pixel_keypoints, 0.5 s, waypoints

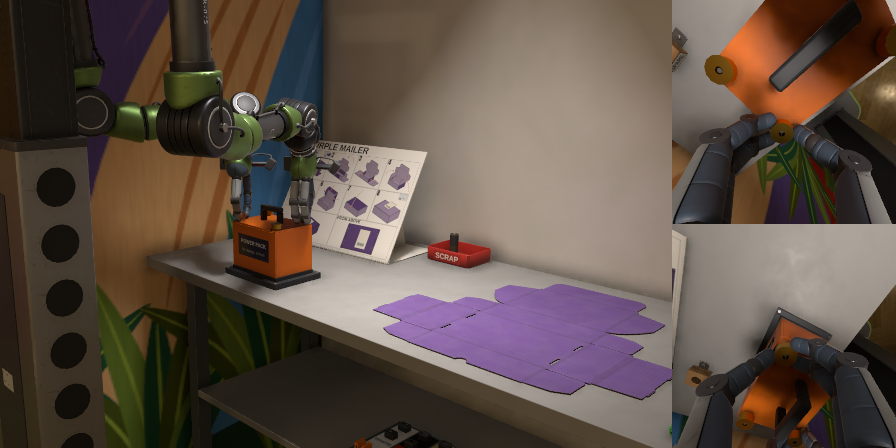R -71 -19 1608, -1 98 22, -23 21 -95, 16, tips 0 -17 144, 12 15 146, -12 16 146. L -220 -25 1638, 0 97 22, -5 22 -97, 16, tips 0 17 144, 12 -17 146, -12 -16 146. Base. Camera 1285, 1 -98 -22

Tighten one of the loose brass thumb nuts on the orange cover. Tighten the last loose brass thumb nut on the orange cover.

R467407500462484501473488499t500495500i500504500m500504500 L404405500410485501399480499t500505500i500495500m500495500 B500500500
